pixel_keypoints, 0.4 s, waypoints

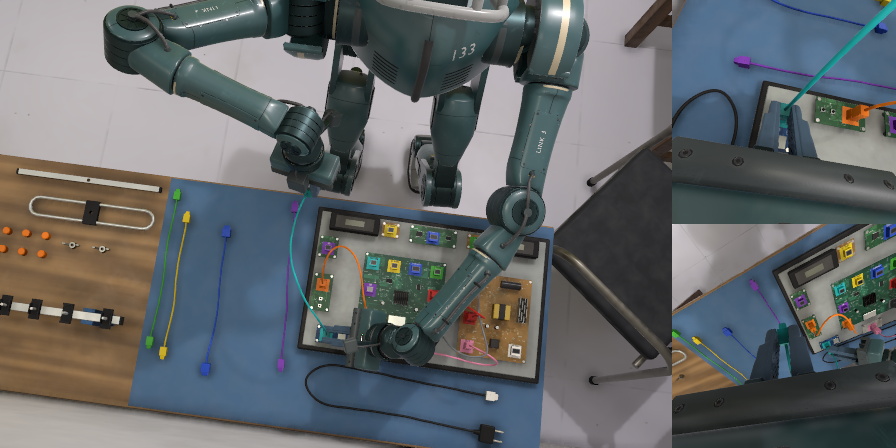R -49 -65 1230, 3 37 93, 93 32 -16, 13. L -12 222 1339, -72 4 69, 15 -97 21, 11. Base. Camera 1420, 1 -21 -98

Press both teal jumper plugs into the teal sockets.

R468400500467442499478447501 L537673508493657507492672508 B500500500
